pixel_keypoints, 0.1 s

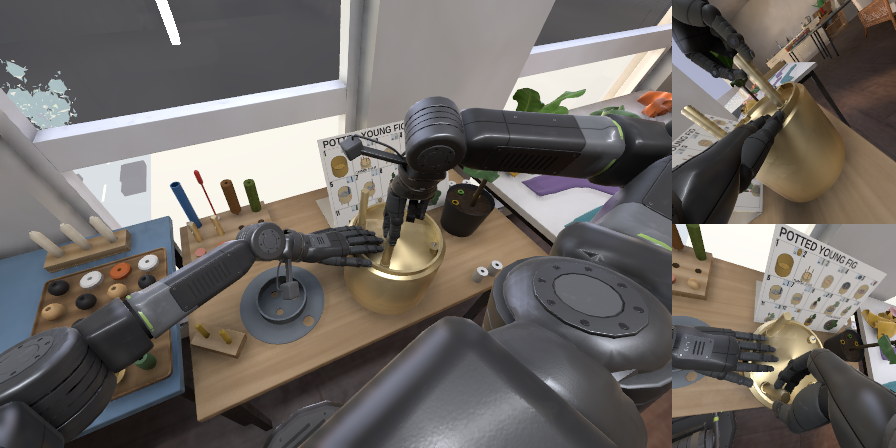R 106 23 527, -8 90 42, 14 -41 90, 13, tips 15 36 123, 24 62 125, 6 65 125, -10 43 56, -22 42 51. L 14 102 651, 26 54 80, -90 44 -1, 29, tips 56 -104 74, 26 -143 97, 4 -153 102, -18 -144 98, -40 -124 85. Base. Head -38 48. Camera 686, 1 -66 -76

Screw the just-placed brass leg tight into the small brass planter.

R567423502554521511555513490t500504499i499498499m499497499r500500500l501499501 L492530515497573510511564512t499500500i500501501m501519517r501501501l500501502 B500500500
